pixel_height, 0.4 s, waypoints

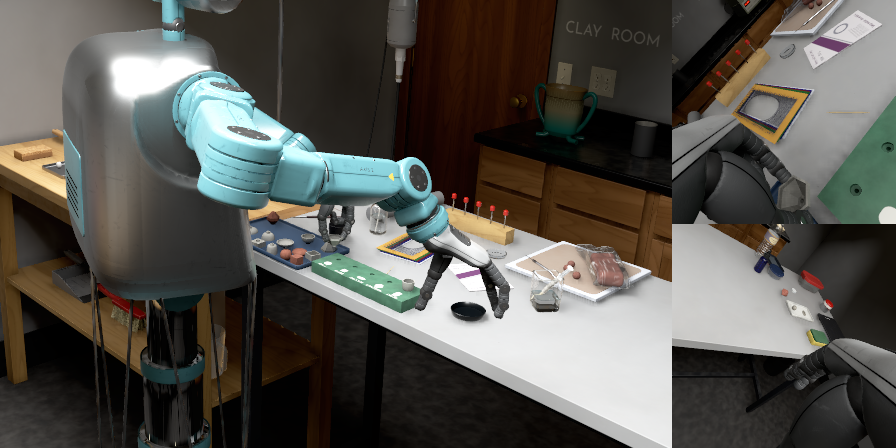R 216 607 1282, 0 100 1, 100 0 -2, 96, tips 15 -12 123, 21 106 124, 4 106 125. L 30 763 1958, -2 100 -6, -85 -5 -52, 18, tips 15 -24 124, 15 -69 125, 7 -44 71. Base. Camera 829, 1 35 94, 100 -4 0

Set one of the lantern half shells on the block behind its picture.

L371254065496486501485t500496499i500504499m500500500 B500500500
